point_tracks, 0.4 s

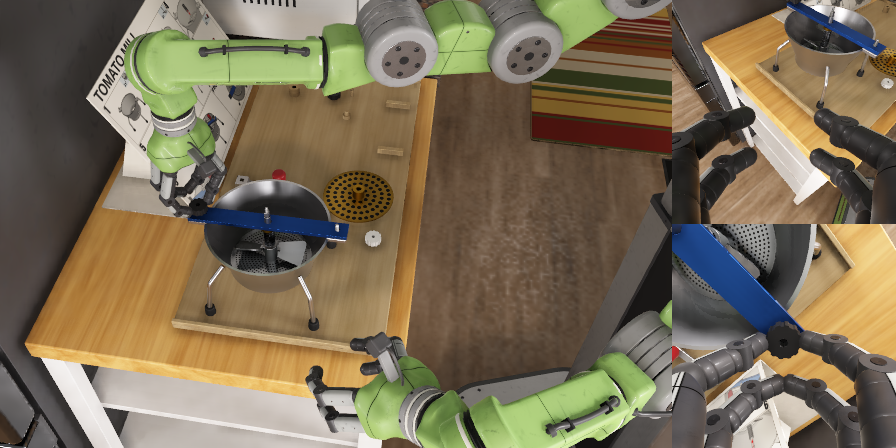R -223 -42 1126, 0 65 76, -78 47 -41, 21, tips 18 -18 147, 18 19 147, -18 5 142, -18 -6 143. L 10 178 878, -51 -11 85, 78 -47 41, 44, tips 18 30 146, 18 -30 146, -18 -30 146, -18 30 146. Base. Camera 1003, 0 -65 -76
0: (177.9, 138.0, 1.035)
1: (201.8, 189.5, 1.135)
2: (178.8, 201.7, 1.118)
3: (0.018, -0.018, 0.147)
4: (0.018, 0.019, 0.147)
5: (-0.018, 0.005, 0.142)
6: (-0.018, -0.006, 0.143)
10: (402.6, 402.6, 0.776)
11: (364.0, 356.3, 0.891)
12: (322.4, 385.9, 0.865)
13: (0.018, 0.030, 0.146)
14: (0.018, -0.030, 0.146)
15: (-0.018, -0.030, 0.146)
16: (-0.018, 0.030, 0.146)
base: (0.000, 0.000, 0.000)

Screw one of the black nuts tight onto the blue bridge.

0: (189.5, 136.4, 1.037)
1: (209.7, 195.4, 1.126)
2: (193.5, 192.7, 1.130)
3: (0.018, 0.000, 0.139)
4: (0.018, -0.008, 0.135)
5: (-0.018, -0.010, 0.134)
6: (-0.018, 0.009, 0.134)
10: (402.8, 402.6, 0.776)
11: (364.2, 356.4, 0.891)
12: (322.5, 386.1, 0.864)
13: (0.018, 0.031, 0.146)
14: (0.018, -0.030, 0.147)
15: (-0.018, -0.030, 0.147)
16: (-0.018, 0.030, 0.147)
